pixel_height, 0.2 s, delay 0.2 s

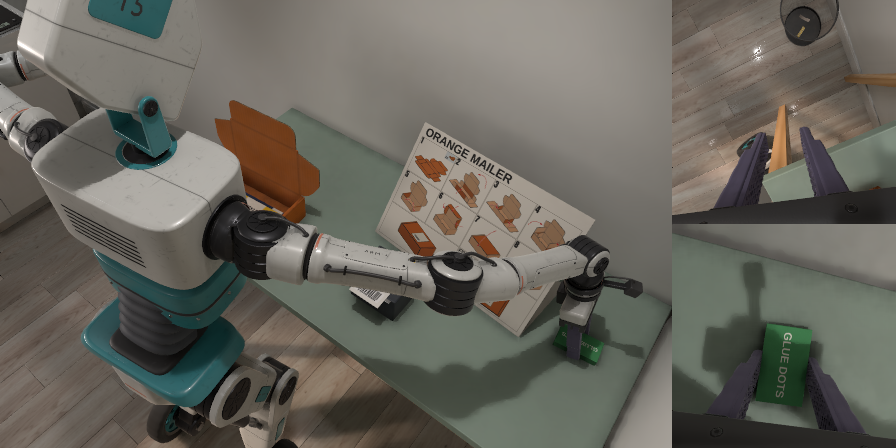R 504 1048 576, 21 97 -14, -55 0 -83, 53. L -510 944 1129, 0 100 0, 83 0 56, 40. Base. Camera 1062, -1 76 66, 100 1 0

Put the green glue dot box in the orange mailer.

R585329066500500500488 L145136118 B500500500
